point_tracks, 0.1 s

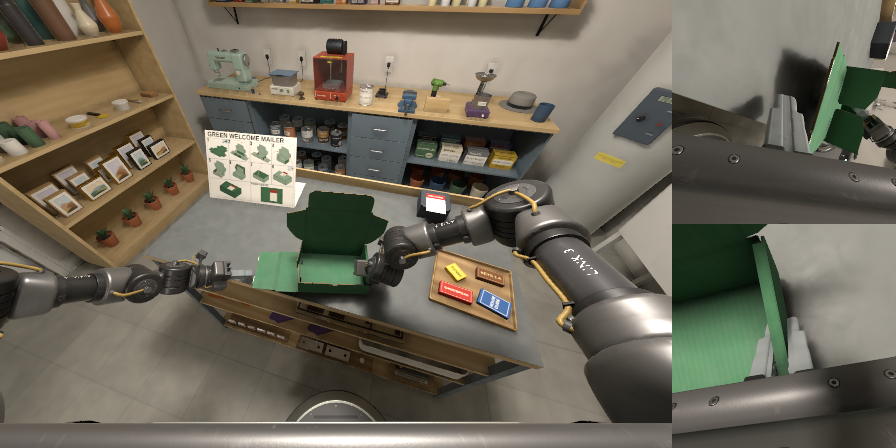R 100 152 775, -13 17 98, 99 7 12, 9. L -297 170 759, 72 11 68, 61 -55 -57, 0. Base. Head 0 47. Camera 703, 0 -68 -73
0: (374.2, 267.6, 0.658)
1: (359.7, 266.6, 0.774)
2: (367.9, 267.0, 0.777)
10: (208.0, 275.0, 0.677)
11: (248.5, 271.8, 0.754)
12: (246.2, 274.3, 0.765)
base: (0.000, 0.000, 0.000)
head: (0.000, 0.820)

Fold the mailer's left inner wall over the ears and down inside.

0: (374.2, 267.8, 0.658)
1: (361.0, 266.6, 0.774)
2: (366.6, 266.9, 0.777)
10: (222.1, 275.3, 0.680)
11: (261.0, 272.0, 0.757)
12: (258.5, 274.5, 0.768)
